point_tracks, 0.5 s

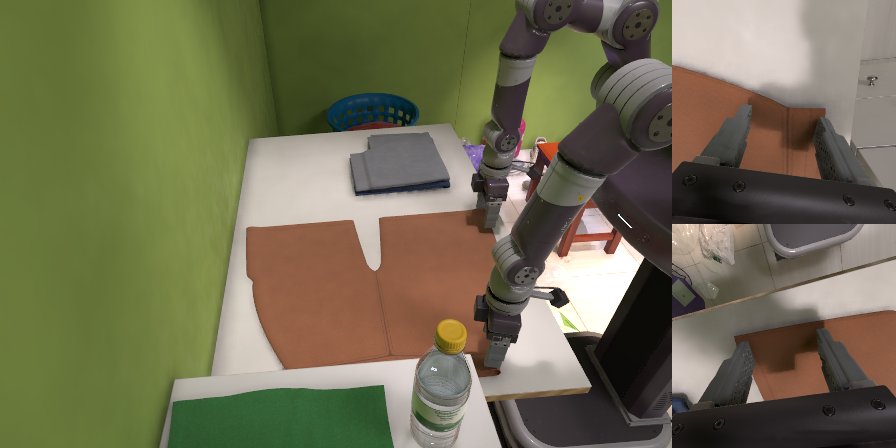R 379 -27 1149, 6 76 65, -1 65 -76, 66. L 295 226 856, 5 76 65, -21 64 -74, 66. Base. Camera 776, -5 -76 -65
0: (493.0, 172.9, 1.072)
1: (481.1, 201.9, 1.182)
2: (489.2, 223.4, 1.117)
10: (503.8, 301.5, 0.779)
11: (492.3, 362.7, 0.825)
12: (490.5, 324.7, 0.888)
base: (0.000, 0.000, 0.000)

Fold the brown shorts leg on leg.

0: (491.9, 175.7, 1.079)
1: (480.1, 204.3, 1.189)
2: (488.1, 225.9, 1.123)
10: (502.5, 304.7, 0.785)
11: (491.3, 365.3, 0.830)
12: (489.5, 327.4, 0.894)
